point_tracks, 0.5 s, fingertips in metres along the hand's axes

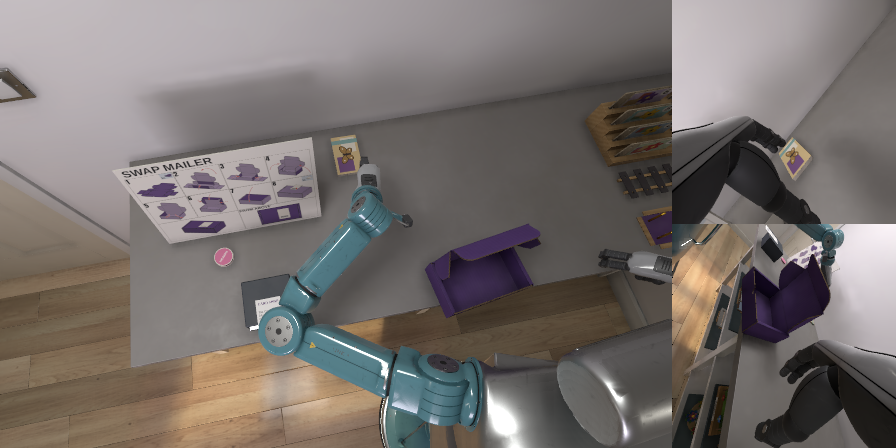R 659 104 896, 10 14 98, -91 -40 15, 66, tips 15 6 124, 21 87 125, 4 87 125. L 77 -88 974, -4 16 99, -2 99 -17, 95, tips 16 9 124, 22 -101 126, 4 -102 125. Base. Camera 1812, 0 -36 -93
0: (658.7, 266.4, 0.778)
1: (640.5, 275.9, 0.889)
2: (602.4, 260.5, 0.902)
3 thumb: (0.015, 0.006, 0.124)
4 index: (0.021, 0.087, 0.125)
5 middle: (0.004, 0.087, 0.125)
10: (372.0, 174.1, 0.856)
11: (365.4, 210.6, 0.965)
12: (365.7, 165.8, 0.984)
13 thumb: (0.016, 0.009, 0.124)
14 index: (0.022, -0.101, 0.126)
15 middle: (0.004, -0.102, 0.125)
base: (0.000, 0.000, 0.000)

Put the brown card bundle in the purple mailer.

0: (658.7, 266.4, 0.778)
1: (640.5, 275.9, 0.890)
2: (602.4, 260.5, 0.903)
4 index: (0.021, 0.087, 0.126)
10: (364.1, 160.8, 0.886)
11: (367.1, 193.0, 1.002)
12: (350.8, 151.6, 1.010)
15 middle: (0.004, -0.103, 0.125)
